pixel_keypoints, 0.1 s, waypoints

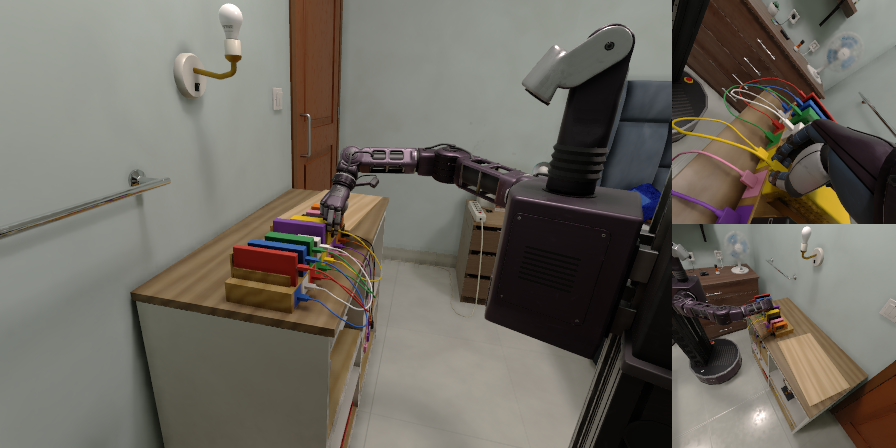R -4 14 947, -16 93 33, -33 27 -91, 8, tips 13 27 104, 21 47 106, 6 49 105, -9 36 47, -19 35 42. Base. Camera 1214, 3 -94 -34

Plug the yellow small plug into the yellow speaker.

R506443501499505498497508505t500501500i500499500m500500500r500500500l500500500 B500500500
